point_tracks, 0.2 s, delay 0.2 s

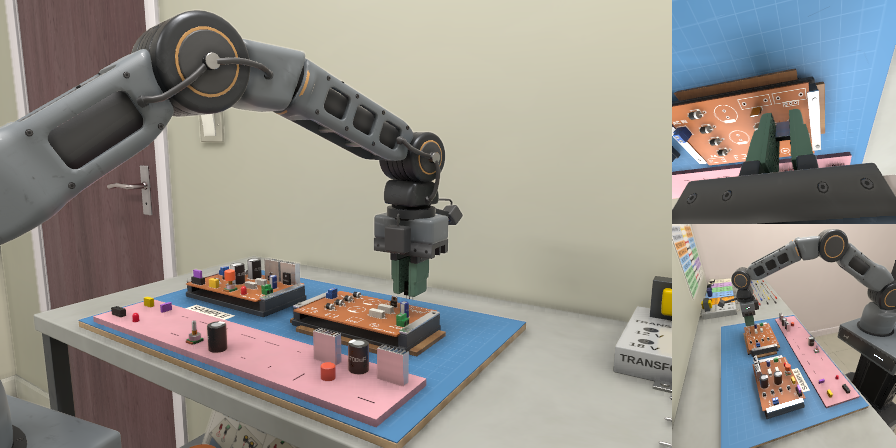R 110 90 781, 1 99 17, 80 9 -59, 15. Base. Camera 306, -1 -99 -17
0: (410.1, 203.2, 0.761)
1: (398.8, 281.8, 0.791)
2: (419.5, 285.5, 0.771)
base: (0.000, 0.000, 0.000)

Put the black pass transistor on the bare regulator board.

0: (417.5, 214.1, 0.764)
1: (410.8, 292.8, 0.790)
2: (422.8, 295.0, 0.778)
